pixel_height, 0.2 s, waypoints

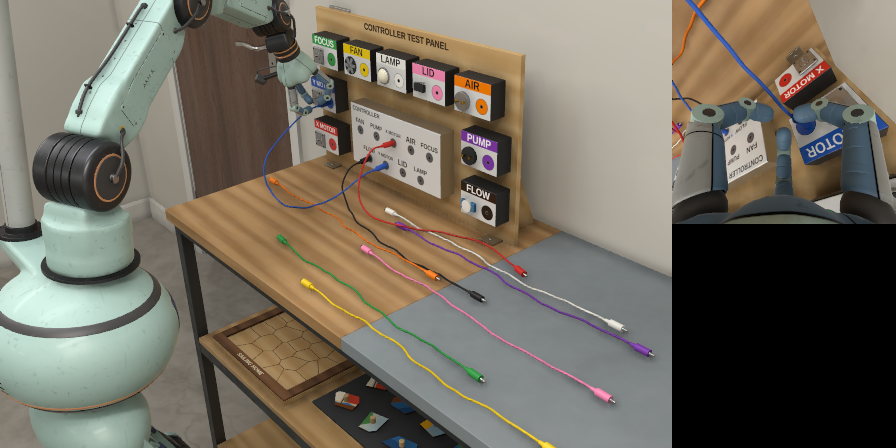R -93 637 1873, 31 92 24, 50 -38 78, 24, tips 0 -21 133, 17 10 133, -16 9 133. Base. Camera 828, -3 45 89, 100 7 0

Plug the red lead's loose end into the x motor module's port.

R299102210500500500499t500502500i499500500m500500500 B500500500
